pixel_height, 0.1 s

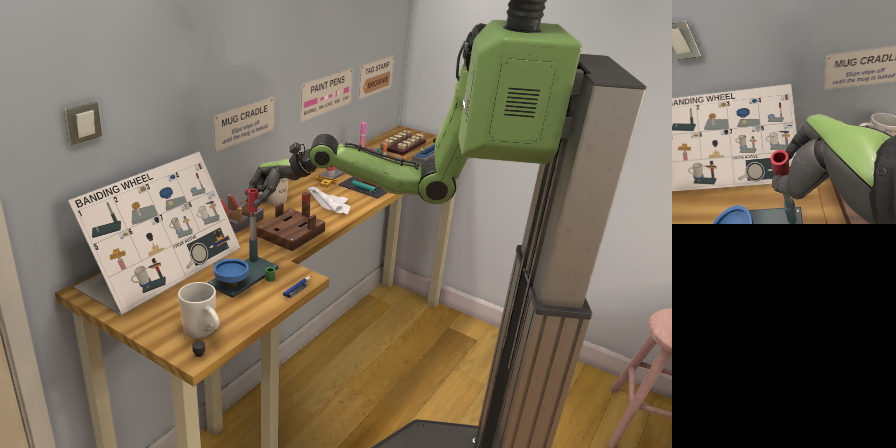R -172 701 1424, -51 77 -39, -62 -1 79, 9, tips 15 29 124, 15 62 125, 7 45 63, -10 43 55. Base. Camera 892, 2 47 88, 100 -5 0

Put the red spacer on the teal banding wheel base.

R253201182501499500491t501513496i502488496m500500500r500500500 B500500500
